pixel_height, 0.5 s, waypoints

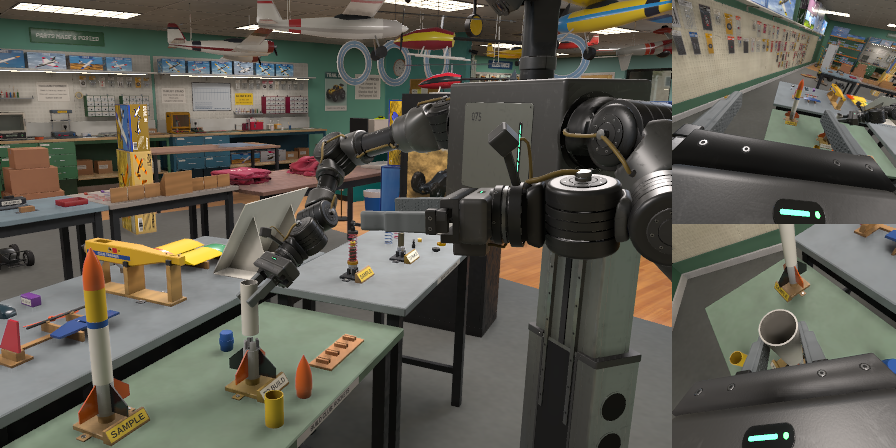R -201 445 1218, -65 57 -50, -61 0 79, 38. L 64 131 650, -91 7 40, 41 4 91, 110. Base. Camera 668, 0 22 98, 100 0 0

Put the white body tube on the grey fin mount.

R247300216500500500499 L389212537 B500500500
